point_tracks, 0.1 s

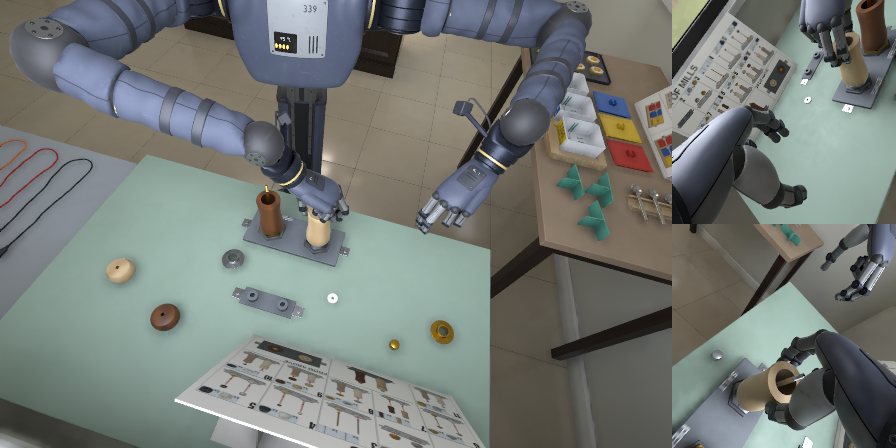R -34 -24 703, -9 55 83, 99 11 3, 44, tips 15 16 124, 24 76 125, 6 76 125, -10 42 56, -22 42 51. L 206 -17 658, -8 55 83, 76 -50 41, 66, tips 15 -6 124, 24 -87 125, 7 -87 126, -10 -40 66, -21 -39 60. Base. Camera 711, 9 -55 -83
0: (322.5, 174.7, 0.603)
1: (304.6, 210.1, 0.702)
2: (333.9, 213.5, 0.704)
3: (0.015, 0.016, 0.124)
4: (0.024, 0.076, 0.125)
5: (0.006, 0.076, 0.125)
6: (-0.010, 0.042, 0.056)
7: (-0.022, 0.042, 0.051)
10: (459.8, 174.9, 0.558)
11: (448.8, 204.6, 0.676)
12: (422.4, 225.4, 0.640)
13: (0.015, -0.006, 0.124)
14: (0.024, -0.087, 0.125)
15: (0.007, -0.087, 0.126)
16: (-0.010, -0.040, 0.066)
17: (-0.021, -0.039, 0.060)
base: (0.000, 0.000, 0.000)

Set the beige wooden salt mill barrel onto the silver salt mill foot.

0: (322.5, 175.8, 0.606)
1: (308.0, 211.4, 0.705)
2: (330.5, 214.0, 0.706)
3: (0.016, 0.037, 0.120)
4: (0.023, 0.065, 0.123)
5: (0.006, 0.065, 0.122)
7: (-0.021, 0.041, 0.051)
10: (459.7, 174.9, 0.558)
11: (448.8, 204.5, 0.676)
12: (422.3, 225.3, 0.640)
13: (0.016, -0.006, 0.124)
17: (-0.021, -0.039, 0.059)
